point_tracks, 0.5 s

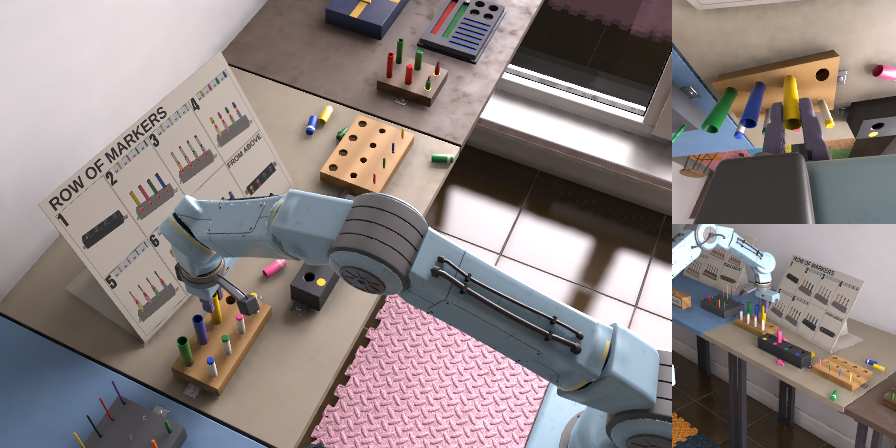R -202 127 1315, -1 61 79, 44 -71 56, 16. Base. Camera 1207, 0 -61 -79
0: (200.3, 258.7, 1.220)
1: (203.3, 310.5, 1.305)
2: (214.9, 293.5, 1.325)
base: (0.000, 0.000, 0.000)

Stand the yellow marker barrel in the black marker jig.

0: (222.8, 220.7, 1.179)
1: (227.0, 273.0, 1.268)
2: (233.5, 263.4, 1.279)
